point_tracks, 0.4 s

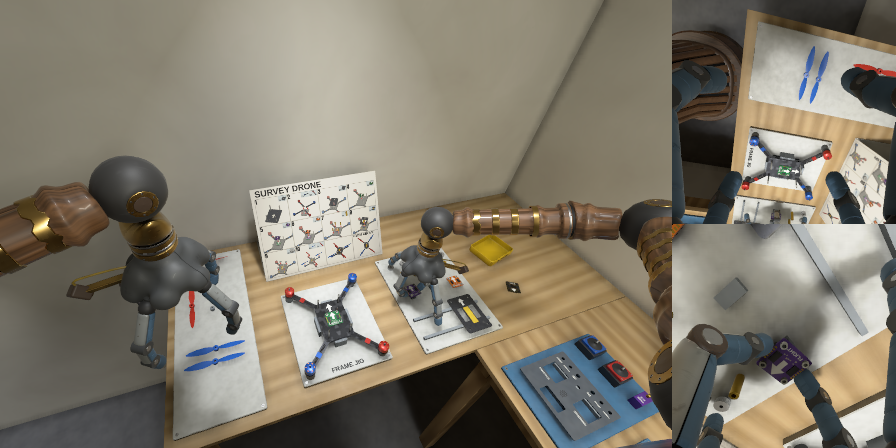R 242 205 1006, -6 74 67, -90 26 -36, 38, tips 0 -29 178, 122 0 175, 0 29 178, -121 0 174. L -270 166 584, -6 74 67, -97 -20 13, 150, tips 0 85 179, 85 0 179, 0 -85 179, -85 0 179. Base. Camera 852, 6 -73 -68
0: (421.2, 263.4, 0.925)
1: (419.4, 285.3, 1.016)
2: (404.5, 291.5, 0.995)
3: (0.000, -0.029, 0.178)
4: (0.122, 0.000, 0.175)
5: (0.000, 0.029, 0.178)
6: (-0.121, 0.000, 0.174)
10: (167.9, 272.2, 0.503)
11: (145.5, 303.0, 0.596)
12: (230.2, 325.2, 0.573)
13: (0.000, 0.085, 0.179)
14: (0.085, 0.000, 0.179)
15: (0.000, -0.085, 0.179)
16: (-0.085, 0.000, 0.179)
base: (0.000, 0.000, 0.000)

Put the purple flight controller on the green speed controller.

0: (403.8, 260.7, 0.878)
1: (401.8, 284.6, 0.967)
2: (389.7, 289.2, 0.952)
3: (0.000, -0.025, 0.176)
4: (0.121, 0.000, 0.175)
5: (0.000, 0.022, 0.175)
10: (168.0, 272.2, 0.503)
11: (145.5, 303.0, 0.595)
12: (230.4, 325.3, 0.573)
